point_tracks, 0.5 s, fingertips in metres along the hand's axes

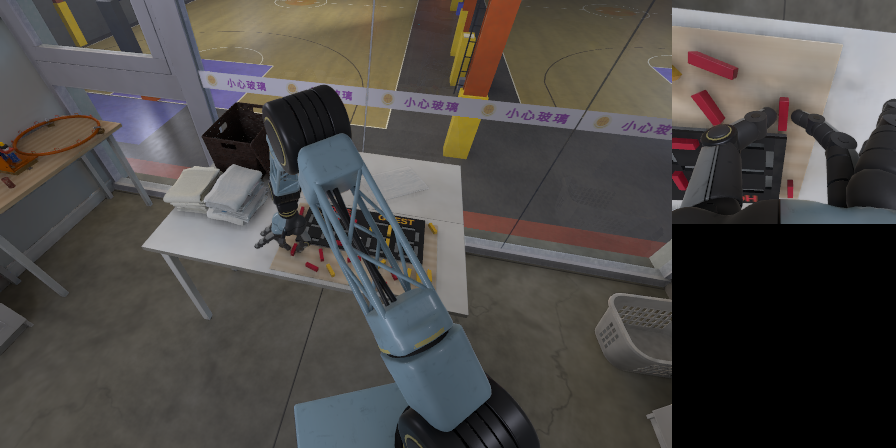R -158 83 1147, 0 68 73, -98 -14 13, 19, tips 0 -22 176, 30 124 157, 0 20 178, -30 125 157. Camera 929, 0 -68 -73
0: (288.6, 223.4, 1.060)
1: (297.3, 246.4, 1.145)
2: (287.0, 244.8, 1.150)
3 thumb: (0.000, -0.022, 0.176)
4 index: (0.030, 0.124, 0.157)
5 middle: (0.000, 0.020, 0.178)
6 ring: (-0.030, 0.125, 0.157)

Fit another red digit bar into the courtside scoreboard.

0: (288.7, 223.5, 1.061)
1: (295.3, 246.2, 1.147)
2: (289.1, 245.2, 1.150)
3 thumb: (0.000, -0.016, 0.175)
4 index: (0.030, 0.124, 0.158)
5 middle: (0.000, 0.013, 0.178)
6 ring: (-0.030, 0.124, 0.157)
